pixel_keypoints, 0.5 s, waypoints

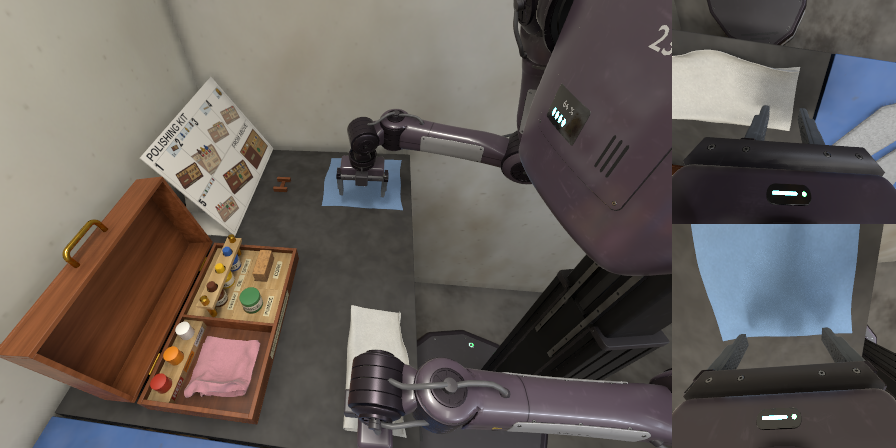R 75 -94 936, 6 54 84, 99 6 -10, 107. L 63 331 558, 6 64 77, -8 77 -63, 41. Base. Camera 1508, -5 -67 -74

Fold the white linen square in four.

R525407500 L538772561 B500500500
